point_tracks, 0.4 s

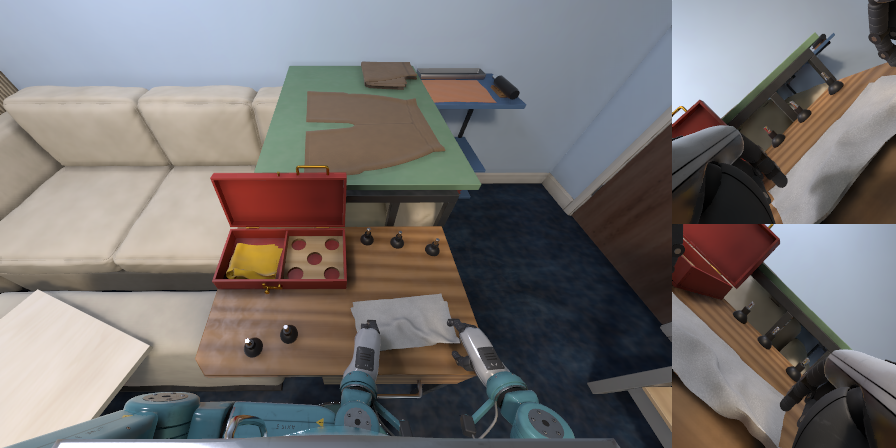R 280 275 587, -3 27 96, -6 -96 27, 33, tips 16 15 124, 15 82 125, 6 44 74. L 75 276 584, 8 28 96, -15 95 -26, 34, tips 15 -14 124, 15 -82 125, 7 -43 74. Base. Head 0 50. Camera 1353, 0 -64 -76
0: (483.7, 350.1, 0.471)
1: (455.0, 351.2, 0.579)
2: (450.8, 326.9, 0.594)
3: (0.016, 0.015, 0.124)
4: (0.015, 0.082, 0.125)
5: (0.006, 0.044, 0.074)
10: (369.5, 351.0, 0.470)
11: (365.3, 352.5, 0.577)
12: (368.0, 327.8, 0.592)
13: (0.015, -0.014, 0.124)
14: (0.015, -0.082, 0.125)
15: (0.007, -0.043, 0.074)
base: (0.000, 0.000, 0.000)
head: (-0.001, 0.871)

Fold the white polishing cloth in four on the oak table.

0: (485.6, 347.9, 0.462)
1: (457.7, 356.1, 0.566)
2: (449.2, 321.4, 0.587)
3: (0.014, -0.007, 0.123)
4: (0.015, 0.083, 0.126)
10: (372.0, 347.1, 0.463)
11: (365.8, 354.8, 0.567)
12: (371.1, 321.9, 0.587)
13: (0.015, 0.004, 0.123)
14: (0.014, -0.083, 0.125)
